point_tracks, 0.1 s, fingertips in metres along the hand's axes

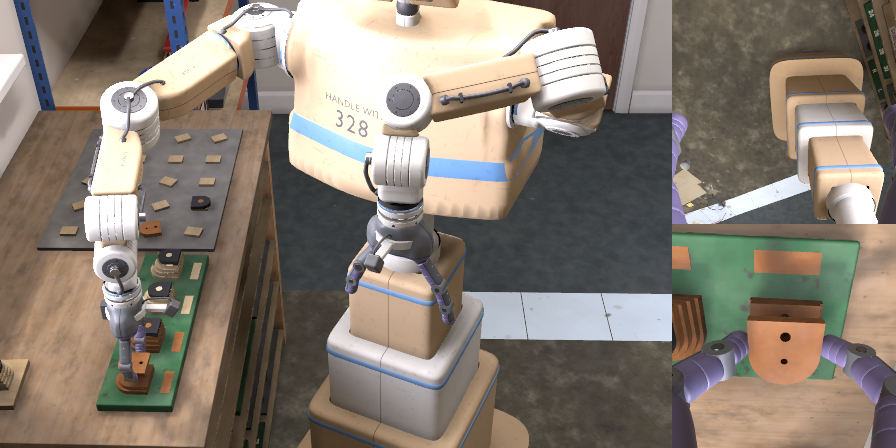R -338 233 1604, 1 79 62, -5 61 -79, 43, tips 0 -30 146, 0 30 146. L 89 106 1327, 3 79 61, -89 -26 38, 126, tips 0 75 146, 0 -74 147. Base. Camera 2022, -3 -79 -61
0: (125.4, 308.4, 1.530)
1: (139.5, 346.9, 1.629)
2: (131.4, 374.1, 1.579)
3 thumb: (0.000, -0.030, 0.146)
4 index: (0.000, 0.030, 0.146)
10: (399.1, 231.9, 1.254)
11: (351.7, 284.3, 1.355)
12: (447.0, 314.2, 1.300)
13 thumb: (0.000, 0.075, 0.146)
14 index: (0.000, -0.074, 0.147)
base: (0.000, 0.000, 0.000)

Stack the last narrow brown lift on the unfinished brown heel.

0: (126.5, 310.9, 1.533)
1: (139.0, 352.2, 1.627)
2: (132.8, 373.1, 1.588)
3 thumb: (0.000, -0.025, 0.145)
4 index: (0.000, 0.022, 0.145)
10: (399.0, 231.8, 1.254)
11: (351.6, 284.2, 1.355)
12: (446.9, 314.1, 1.300)
